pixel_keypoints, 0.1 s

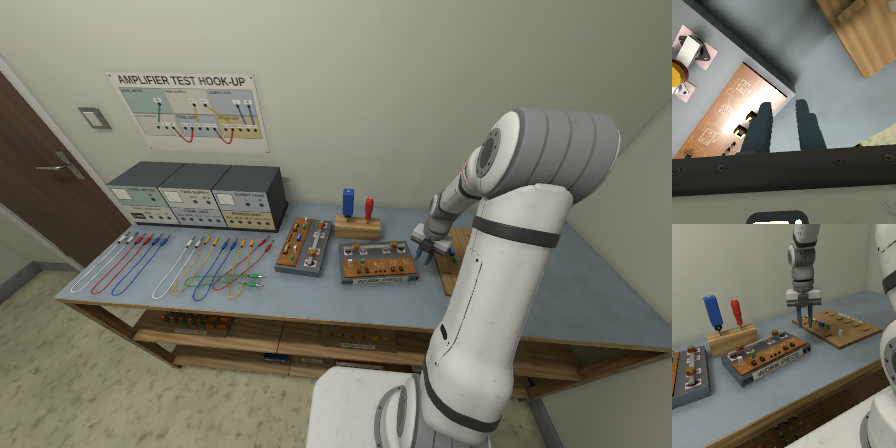R 297 118 765, -1 73 68, 76 45 -47, 23. Base. Camera 717, 0 -73 -68

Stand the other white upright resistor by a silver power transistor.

R613516492594549490607557496
